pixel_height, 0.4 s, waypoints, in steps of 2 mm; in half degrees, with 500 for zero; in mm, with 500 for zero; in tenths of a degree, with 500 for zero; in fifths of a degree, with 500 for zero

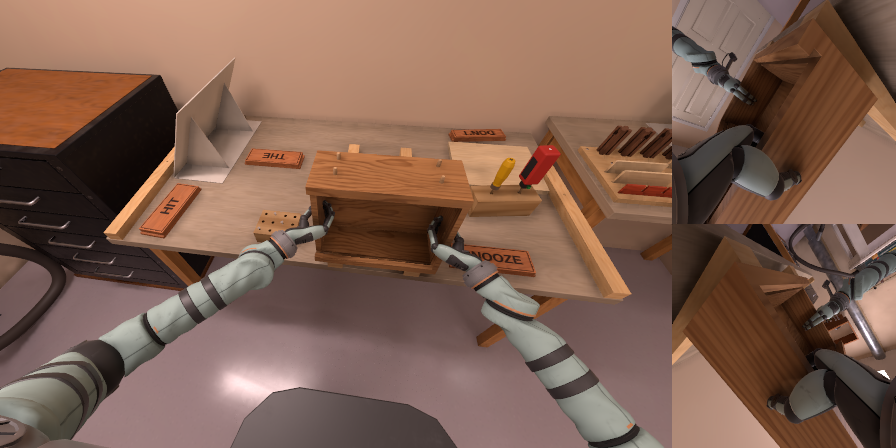R 235 461 367, 14 -14 98, -99 -1 14, 7, tips 14 30 104, 19 50 106, 4 50 106. L -47 461 425, 16 -14 98, -99 -2 16, 7, tips 15 -30 103, 19 -50 105, 7 -50 105. Base. Head 8 44. Camera 1369, -1 78 62, 100 2 0

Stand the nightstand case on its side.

R442229444505500499493t504537476i497471484m500484492 L317210445505500500493t502466480i497528484m497515493 B500500500
